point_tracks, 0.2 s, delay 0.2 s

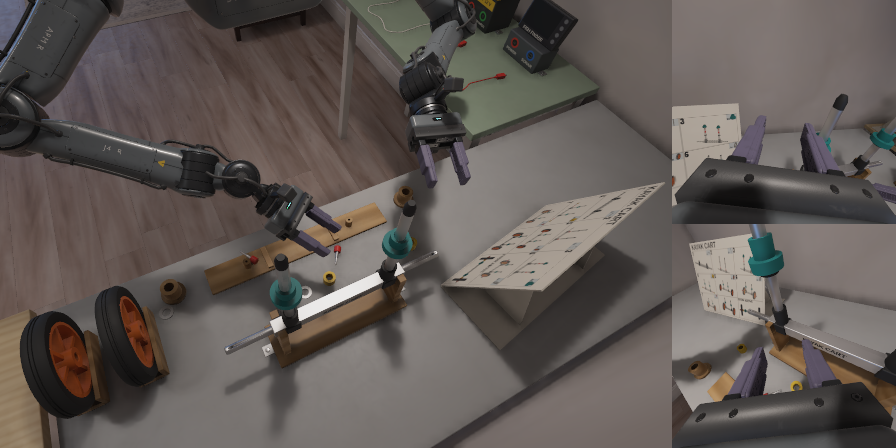R -16 30 798, 80 55 26, -37 78 -50, 50. L 198 -82 694, 15 91 -38, -99 11 -12, 50. Base. Camera 885, 4 -54 -84
0: (277.9, 205.1, 0.767)
1: (333.5, 224.4, 0.816)
2: (320.4, 252.0, 0.781)
10: (430.5, 121.1, 0.739)
11: (427.9, 178.4, 0.690)
12: (465.3, 174.7, 0.699)
base: (0.000, 0.000, 0.000)

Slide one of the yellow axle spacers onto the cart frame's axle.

0: (312.8, 204.3, 0.840)
1: (362.3, 222.2, 0.887)
2: (351.1, 247.3, 0.853)
10: (430.7, 121.2, 0.740)
11: (428.0, 178.5, 0.690)
12: (465.4, 174.7, 0.699)
